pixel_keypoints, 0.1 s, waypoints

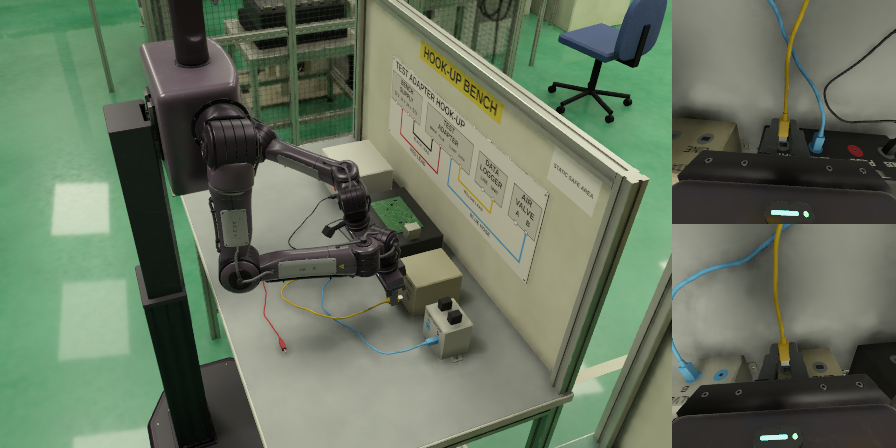R 146 193 1665, 18 73 66, -35 -58 74, 14. L 81 88 1797, 19 73 66, -37 -57 73, 14. Base. Camera 1237, 0 -79 -61

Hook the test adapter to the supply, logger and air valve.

R549563502556614505553606499 L521501502526544499529550505 B500500500
